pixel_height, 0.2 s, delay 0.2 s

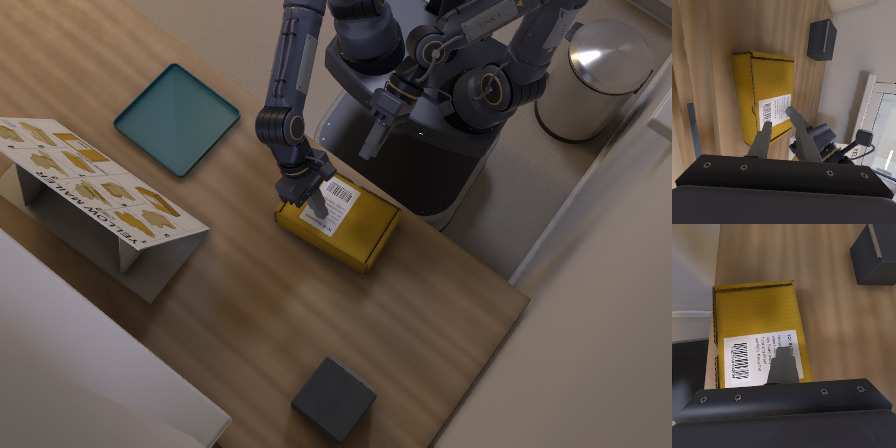R 46 1423 508, 36 84 -41, -59 -14 -80, 0. L 136 1346 605, -43 62 -66, -39 -79 -48, 34. Base. Camera 1513, 5 95 32, 100 -5 0

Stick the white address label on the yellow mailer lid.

R324203093499500500501 L382154179499503500561 B500500500
